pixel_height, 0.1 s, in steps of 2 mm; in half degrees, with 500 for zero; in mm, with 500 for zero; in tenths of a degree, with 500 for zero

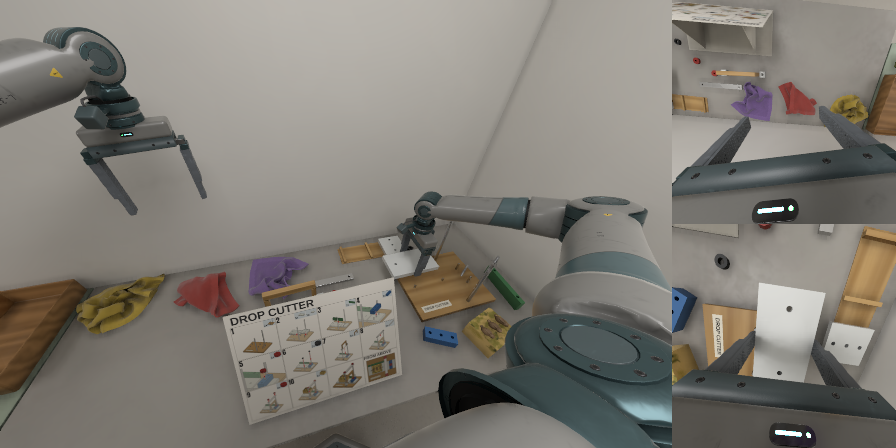R 281 655 555, -1 100 0, -25 -1 97, 100. L -379 286 423, 0 100 0, -89 0 -46, 128. Base. Camera 1571, 0 65 76, 100 0 0

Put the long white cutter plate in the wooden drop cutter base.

R426270451500499500487 L168199643500500500500 B500500500
